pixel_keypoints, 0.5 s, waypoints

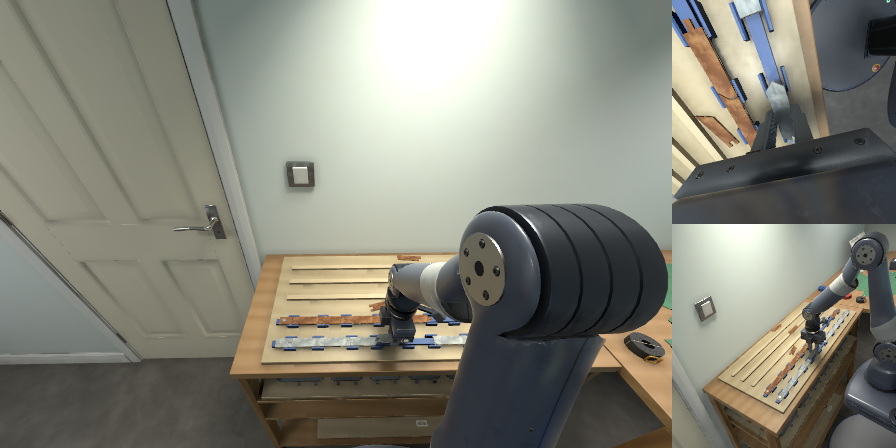R 153 299 651, 0 81 59, 1 59 -81, 23. Base. Camera 674, 0 -81 -59

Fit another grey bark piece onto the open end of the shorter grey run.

R562630509555660503557679514 B500500500
